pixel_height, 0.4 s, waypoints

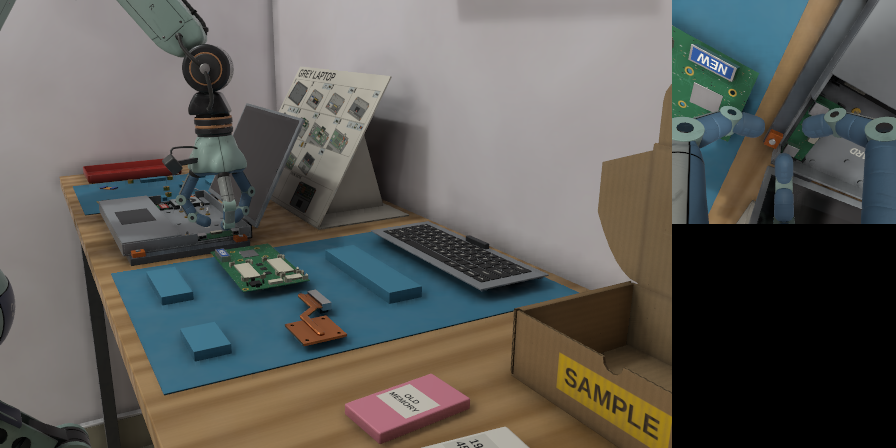R -191 306 1041, 3 100 -4, -38 5 92, 38, tips 0 -28 133, 23 14 133, -24 14 133. Base. Camera 345, 0 28 96, 100 2 0

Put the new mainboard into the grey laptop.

R235235047494512499491t500504498i494496497m505497497 B500500500
